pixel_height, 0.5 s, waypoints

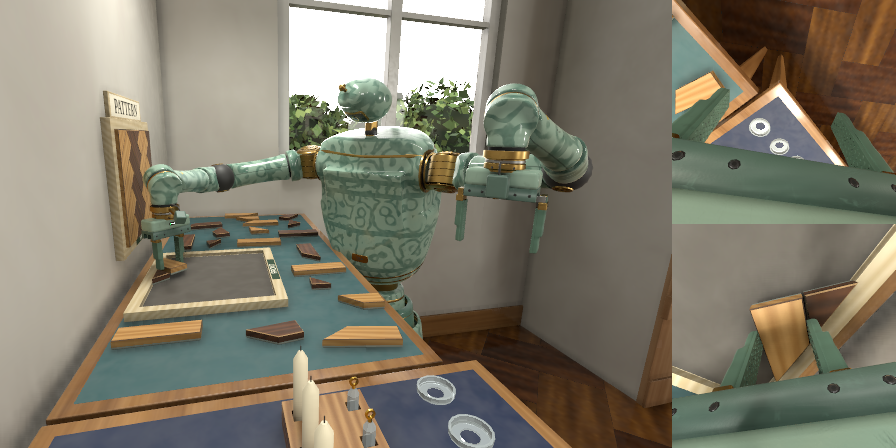R -429 333 938, 2 100 -1, -50 0 -87, 48. L 281 165 624, 1 100 1, 83 0 -56, 110. Base. Camera 378, 1 23 97, 100 -3 0

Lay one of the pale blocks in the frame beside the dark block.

R168262043500500500490 L494238214 B500500500
